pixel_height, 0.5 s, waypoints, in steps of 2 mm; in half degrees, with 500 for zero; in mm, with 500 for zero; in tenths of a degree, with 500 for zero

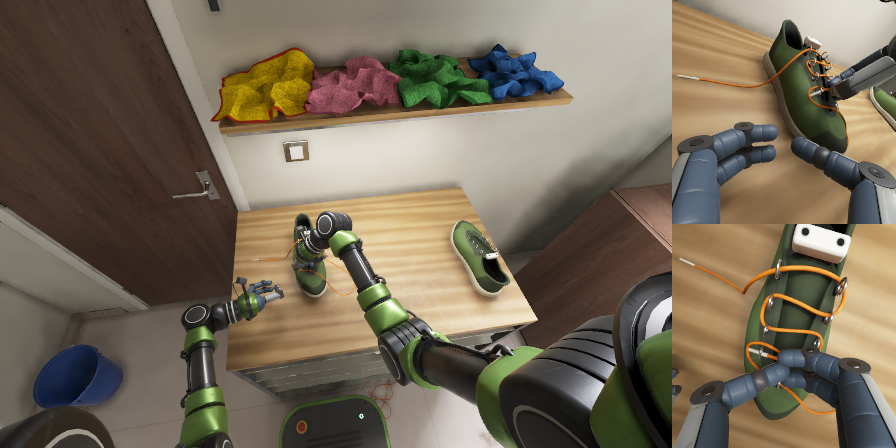R -87 819 451, -10 97 20, 85 -2 52, 0, tips 0 -3 128, 12 3 130, -12 3 130. L -192 833 377, 47 50 73, 87 -41 -28, 13, tips 0 15 129, 12 -14 131, -12 -15 131. Base. Camera 1787, 0 80 60, 100 0 0

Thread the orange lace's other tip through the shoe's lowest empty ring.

R306263483502500484500t500506496i500494497m500495498 L274285477500500500501t500500500i500500500m500500499 B500500500
